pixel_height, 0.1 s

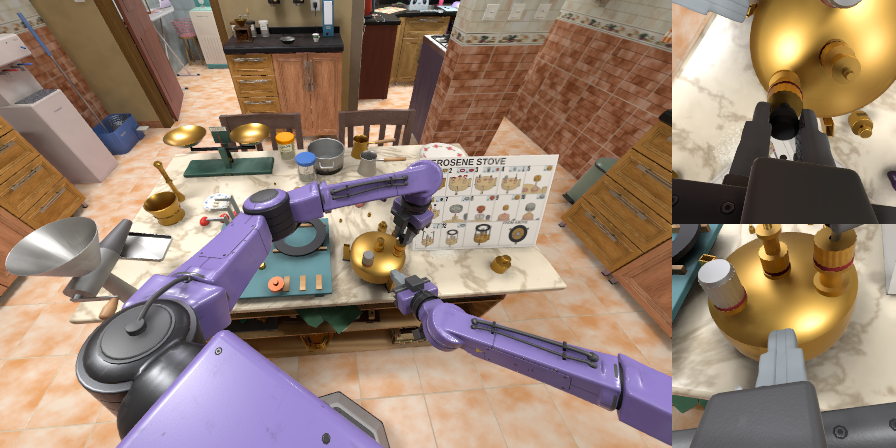R 167 608 339, -28 49 83, 95 -2 33, 0. L 193 543 428, 1 100 1, -56 -1 83, 23. Base. Head 31 49. Camera 702, 0 75 66, 100 0 0

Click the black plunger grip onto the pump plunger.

R394275090499500500500 L402235160499500501492 B500500500 E499500
